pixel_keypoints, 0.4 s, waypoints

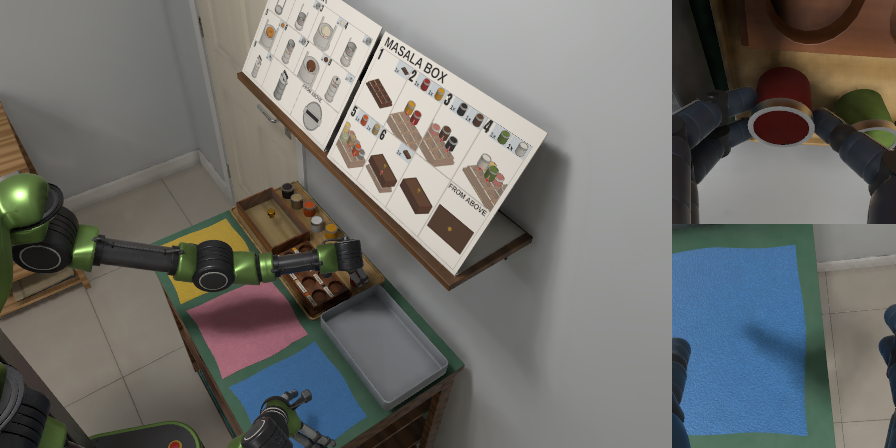R -60 446 1245, 48 34 81, 55 61 -58, 126, tips 0 -75 146, 12 74 147, -12 74 147. L 60 153 1639, 29 52 81, -53 -62 59, 34, tips 0 26 145, 12 -25 146, -12 -26 146. Base. Camera 1343, 0 -69 -72

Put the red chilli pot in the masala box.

R443785500 L504527480512550478519564483t500488496i500511497m500510498
